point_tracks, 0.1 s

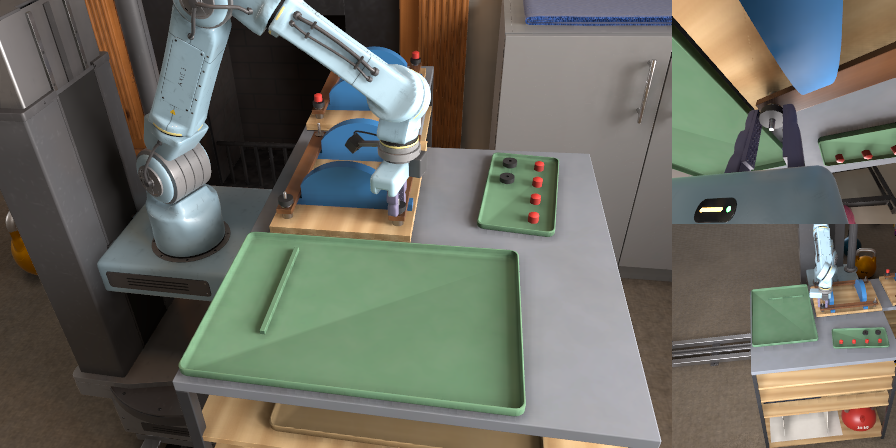R 109 -42 1076, 6 81 58, 42 -55 72, 25. Base. Camera 654, -6 -81 -58
0: (398.0, 136.2, 1.007)
1: (393.9, 205.3, 1.060)
2: (402.9, 191.9, 1.092)
base: (0.000, 0.000, 0.000)

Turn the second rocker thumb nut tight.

0: (402.9, 138.2, 1.002)
1: (398.7, 202.8, 1.067)
2: (407.2, 198.4, 1.076)
